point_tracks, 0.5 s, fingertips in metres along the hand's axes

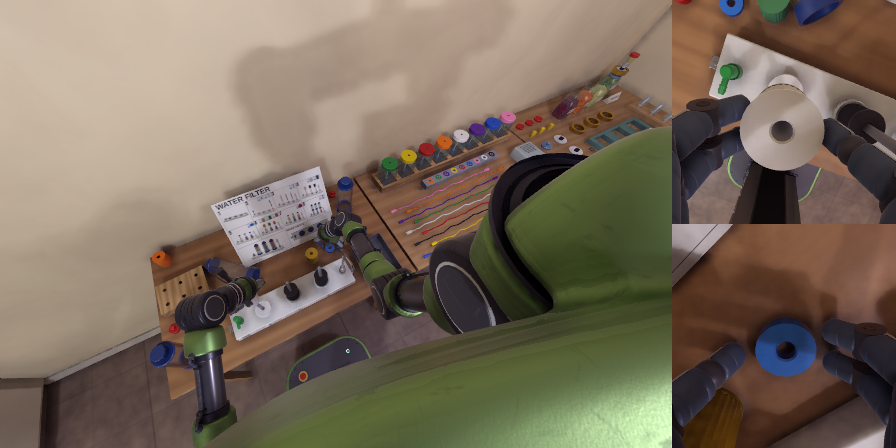R -28 97 1089, 0 50 87, 99 11 -7, 50, tips 0 -34 145, 12 32 146, -12 33 146. L -263 214 754, -18 34 92, 74 -58 36, 42, tips 0 30 145, 12 -29 147, -12 -29 147. Base. Camera 1010, 0 -50 -87
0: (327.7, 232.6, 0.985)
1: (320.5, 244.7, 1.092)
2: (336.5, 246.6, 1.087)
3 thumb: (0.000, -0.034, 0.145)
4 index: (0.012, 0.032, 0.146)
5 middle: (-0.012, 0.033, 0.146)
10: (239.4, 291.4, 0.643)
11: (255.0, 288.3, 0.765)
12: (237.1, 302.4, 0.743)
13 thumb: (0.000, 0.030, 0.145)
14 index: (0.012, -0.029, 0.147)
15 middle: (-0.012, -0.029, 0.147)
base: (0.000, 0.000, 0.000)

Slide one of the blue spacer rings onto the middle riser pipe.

0: (327.8, 232.9, 0.985)
1: (320.4, 245.0, 1.091)
2: (336.6, 246.9, 1.086)
3 thumb: (0.000, -0.034, 0.146)
4 index: (0.012, 0.033, 0.146)
10: (241.3, 292.6, 0.657)
11: (254.3, 291.2, 0.776)
12: (241.0, 301.7, 0.759)
13 thumb: (0.000, 0.014, 0.141)
14 index: (0.012, -0.017, 0.144)
15 middle: (-0.012, -0.017, 0.144)
